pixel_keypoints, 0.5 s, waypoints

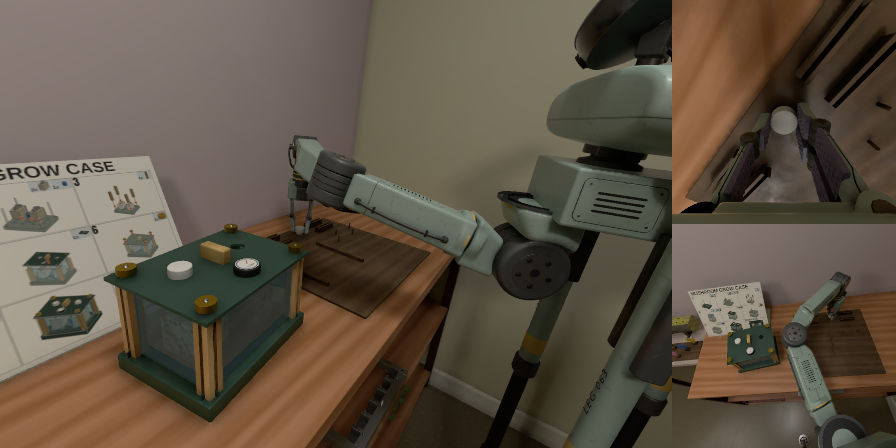R -116 5 1003, -10 93 34, 99 7 11, 30. Base. Camera 395, 11 -93 -34

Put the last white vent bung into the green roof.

R464419418454478422468480421 B500500500
